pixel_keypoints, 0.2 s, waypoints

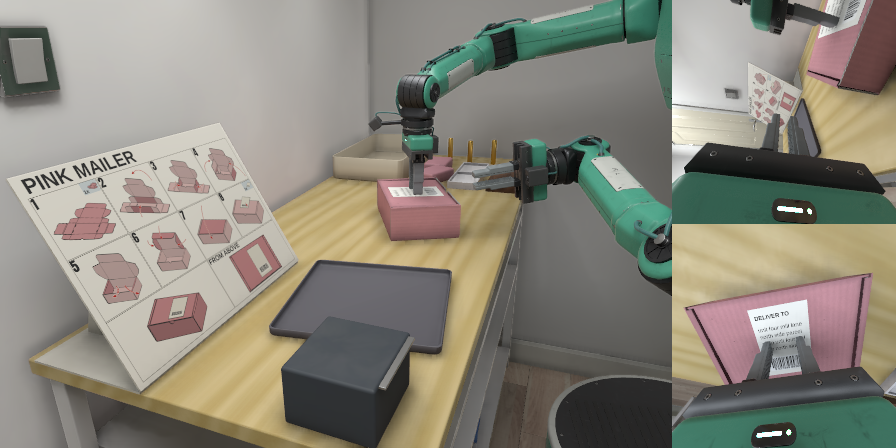R 181 -85 1163, 3 94 34, -6 -34 94, 36. L 274 -85 982, -99 17 3, 17 92 36, 13. Base. Camera 407, -4 -94 -34

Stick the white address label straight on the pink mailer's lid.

R582357497584442495579431501 L703418502641446501640421501 B500500500
